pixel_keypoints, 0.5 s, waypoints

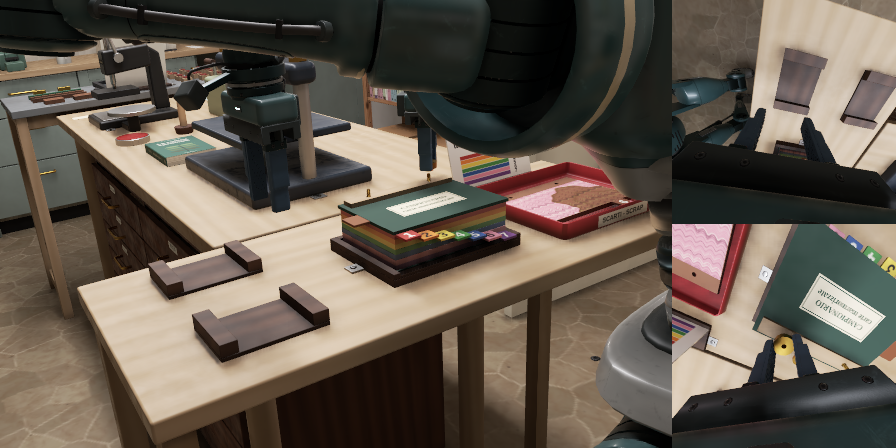R 153 -106 1115, 8 93 36, -32 37 -87, 25. L -79 -34 795, 8 93 35, -50 -26 82, 50. Base. Camera 423, -8 -93 -35

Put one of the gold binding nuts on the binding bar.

R588302502593405498589414506 L420304500 B500500500
